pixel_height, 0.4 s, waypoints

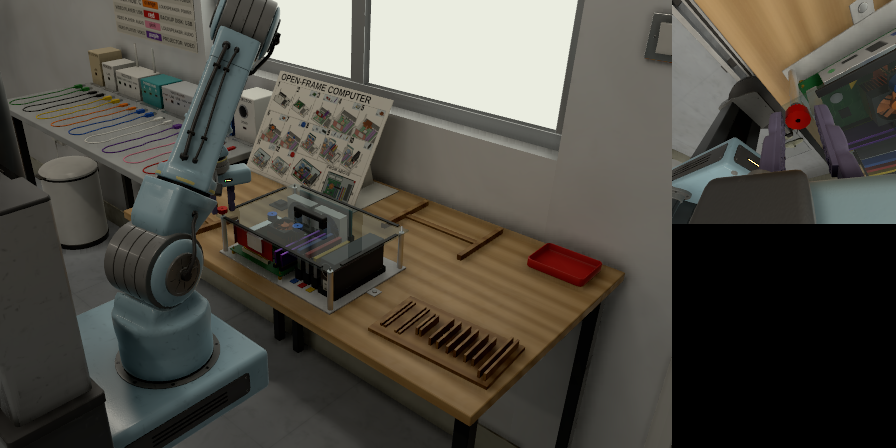R -258 626 1274, 0 100 0, 90 0 44, 28. Base. Camera 742, 0 46 89, 100 0 0

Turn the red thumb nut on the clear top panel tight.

R219208115500398500500 B500500500
